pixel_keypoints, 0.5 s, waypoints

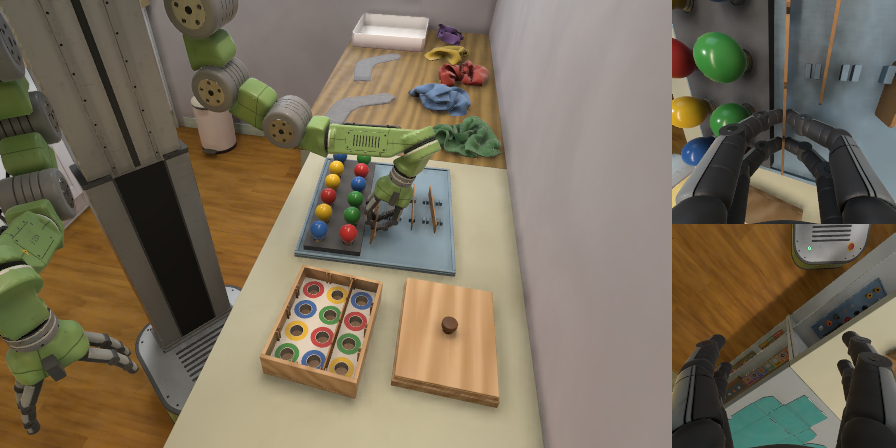R -403 257 660, 0 74 68, 77 -43 48, 126, tips 18 -74 147, 18 74 147, -18 74 147, -18 -74 147. L 106 -7 1094, -32 66 68, 94 34 11, 0, tips 19 6 145, 18 -6 146, -18 -6 145, -18 6 146. Base. Camera 784, 0 -74 -67

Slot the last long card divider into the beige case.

R210679500194785500291700500 L545412464544472464536471468t500469479i500543465m500541466r500458466 B500500500
